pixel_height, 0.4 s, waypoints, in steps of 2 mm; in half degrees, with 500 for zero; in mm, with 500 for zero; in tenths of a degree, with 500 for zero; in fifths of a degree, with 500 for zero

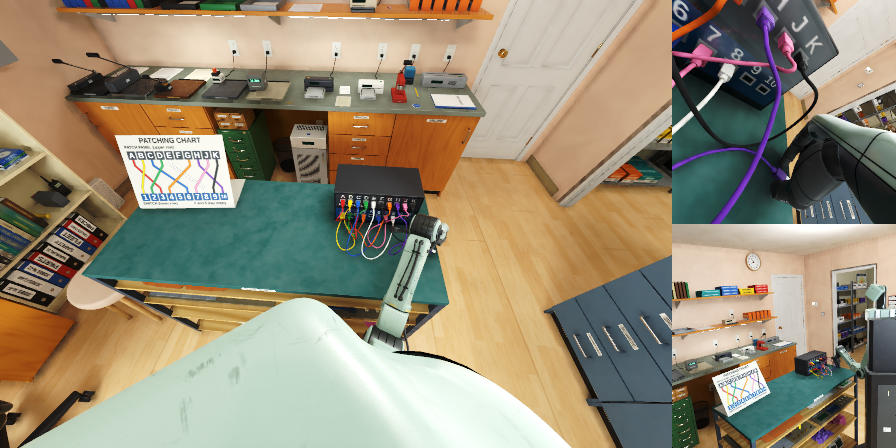R 351 725 455, 22 96 -15, 56 0 83, 11, tips 19 35 149, 21 77 150, 8 52 89, -13 49 79. Base. Head 59 52. Camera 1606, 0 79 62, 100 0 0

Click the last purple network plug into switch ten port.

R427247439500500500493t500506500i500495500m500501499r500499499
